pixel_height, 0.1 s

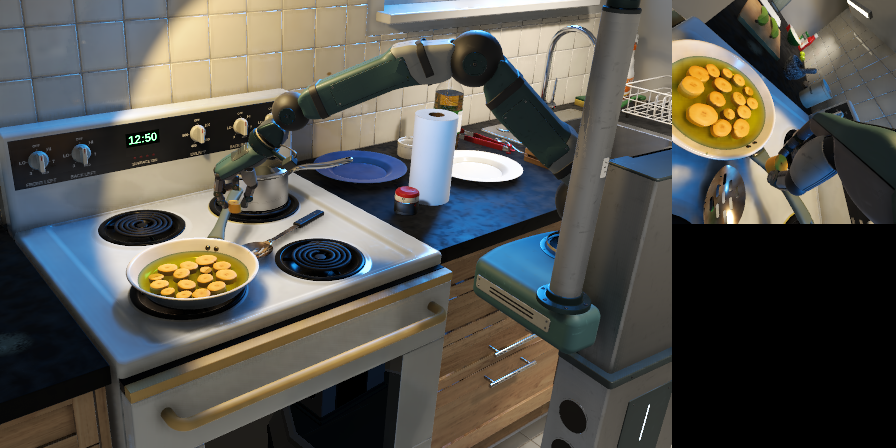R -186 586 1353, -3 97 25, -99 1 -14, 12, tips 14 29 124, 15 67 125, 7 45 64. Base. Camera 725, 2 42 91, 100 -4 0

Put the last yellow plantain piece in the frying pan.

R210212125501495501488t500507498i501493498m500500500 B500500500
